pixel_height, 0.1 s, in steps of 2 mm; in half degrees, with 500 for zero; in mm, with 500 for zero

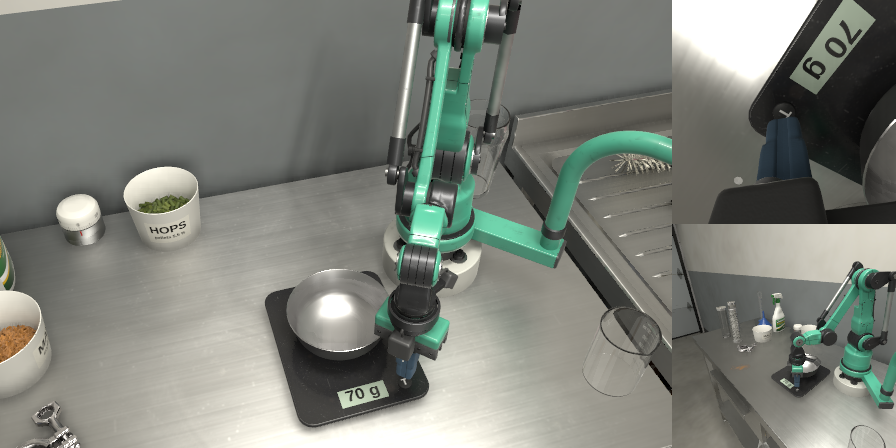R 84 687 472, 0 100 0, -87 0 49, 0. Camera 1642, 0 69 72, 100 0 0

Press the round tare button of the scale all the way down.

R405374469
